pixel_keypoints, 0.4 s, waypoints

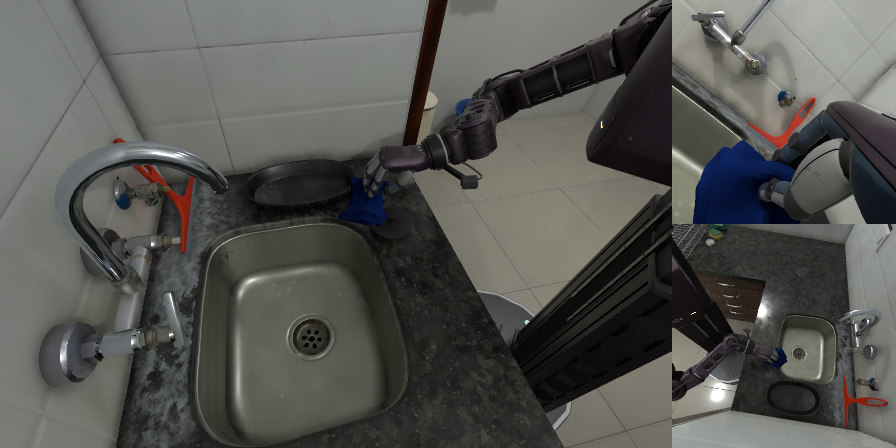R 71 -61 630, -54 62 57, -83 -28 -48, 8, tips 14 23 104, 19 43 106, 3 45 108, -10 44 101, -24 40 92. Camera 1395, 0 -66 -75

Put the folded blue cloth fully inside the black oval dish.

R529357547499418567490413574t505542477i495473484m502483490r500497498l500500500
